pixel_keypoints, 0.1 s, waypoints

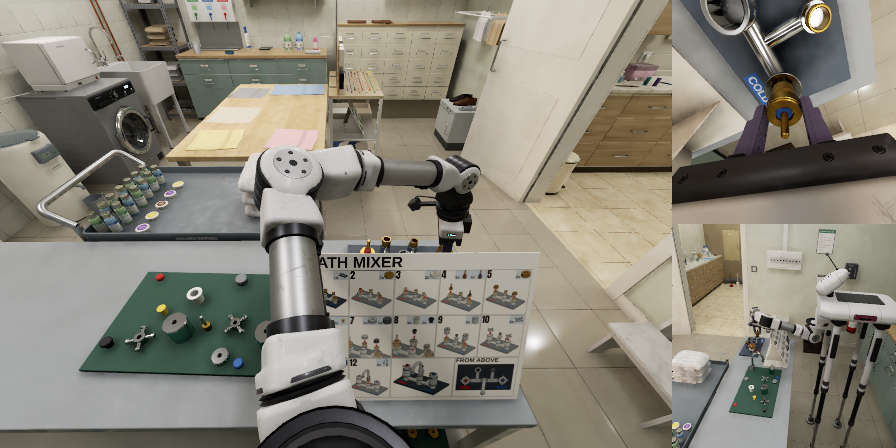R 283 70 678, 14 77 63, 26 -64 73, 39. Base. Camera 1462, 0 -75 -66

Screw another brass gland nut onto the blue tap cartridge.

R612487511605552514606532504 B500500500
